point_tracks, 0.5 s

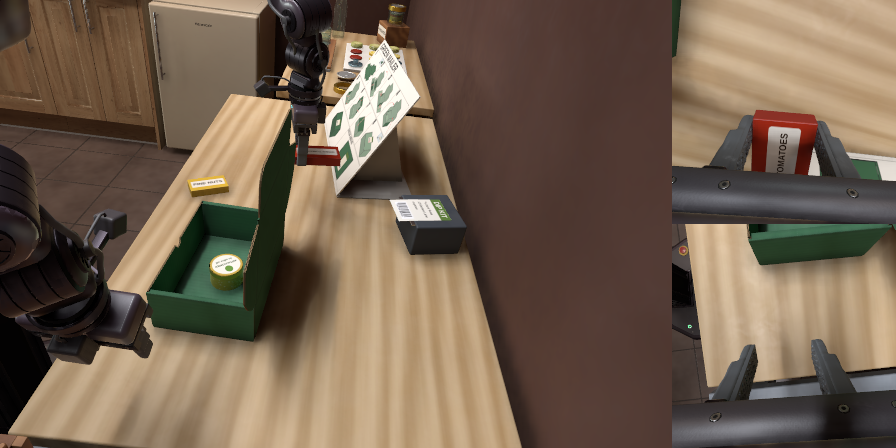R -263 145 552, -6 53 85, 99 14 -1, 51. L -77 -156 994, -11 79 60, -14 -61 78, 55. Base. Camera 608, 11 -79 -60
0: (76.9, 305.7, 0.450)
1: (89.5, 338.4, 0.552)
2: (146.8, 346.9, 0.551)
10: (303.4, 99.4, 0.922)
11: (298.4, 143.7, 1.023)
12: (301.1, 160.4, 0.965)
base: (0.000, 0.000, 0.000)

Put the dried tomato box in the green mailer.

0: (77.2, 307.0, 0.450)
1: (89.7, 339.4, 0.552)
2: (147.0, 348.0, 0.551)
10: (242.9, 84.6, 0.951)
11: (244.9, 129.4, 1.052)
12: (241.8, 144.2, 0.994)
base: (0.000, 0.000, -0.001)
